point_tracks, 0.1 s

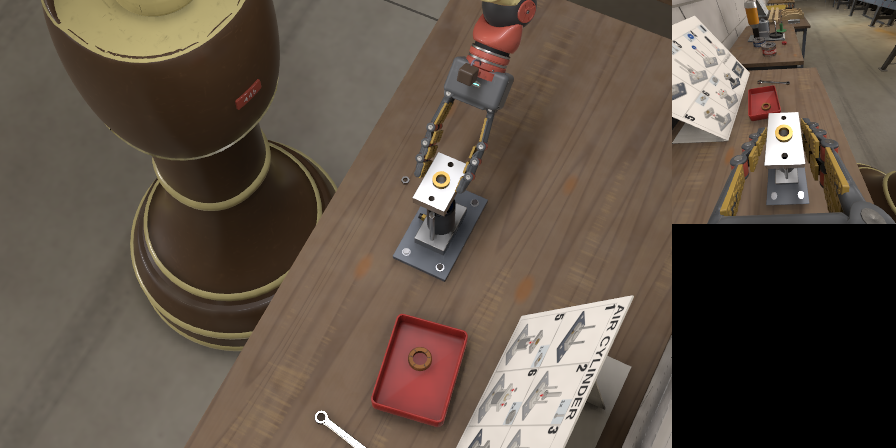R 172 -82 1772, -33 91 27, -88 -40 27, 55. Camera 1767, -8 -43 -90
0: (470.8, 100.4, 1.741)
1: (464.8, 180.5, 1.762)
2: (422.2, 162.2, 1.783)

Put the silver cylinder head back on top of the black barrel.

0: (470.4, 100.1, 1.742)
1: (461.7, 179.0, 1.764)
2: (424.4, 163.1, 1.782)
